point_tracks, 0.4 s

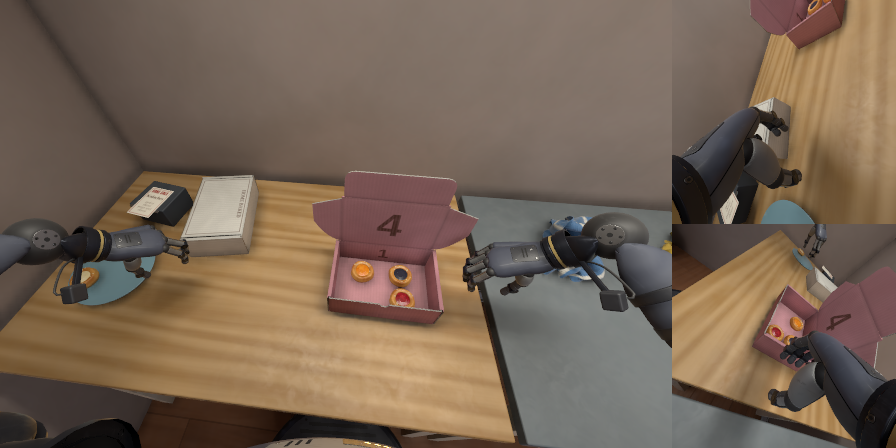R 325 136 572, 0 63 78, -98 -16 13, 52, tips 15 13 124, 21 80 125, 4 81 125, -12 81 121, -27 83 109. L -394 95 617, -10 52 85, -83 43 -36, 65, tips 15 -7 124, 24 -87 126, 6 -87 125, -10 -40 66, -21 -39 59. Base. Head 3 50. Camera 655, 0 -64 -77
0: (517.1, 256.8, 0.479)
1: (505.6, 290.0, 0.567)
2: (470.0, 283.6, 0.577)
3: (0.015, 0.013, 0.124)
4: (0.021, 0.080, 0.125)
5: (0.004, 0.081, 0.125)
6: (-0.012, 0.081, 0.121)
7: (-0.027, 0.083, 0.109)
10: (136.4, 240.0, 0.516)
11: (143.8, 273.6, 0.602)
12: (182.8, 255.6, 0.633)
13: (0.015, -0.007, 0.124)
14: (0.024, -0.087, 0.126)
15: (0.006, -0.087, 0.125)
16: (-0.010, -0.040, 0.066)
17: (-0.021, -0.039, 0.059)
base: (0.000, 0.000, 0.000)
head: (0.053, 0.874)

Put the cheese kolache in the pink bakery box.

0: (517.1, 256.8, 0.479)
1: (505.6, 290.0, 0.568)
2: (470.0, 283.6, 0.577)
3: (0.015, 0.014, 0.124)
6: (-0.012, 0.080, 0.121)
7: (-0.028, 0.083, 0.109)
10: (88.7, 237.4, 0.522)
11: (102.0, 273.4, 0.605)
12: (141.7, 252.3, 0.641)
14: (0.024, -0.086, 0.126)
15: (0.006, -0.086, 0.125)
16: (-0.010, -0.040, 0.065)
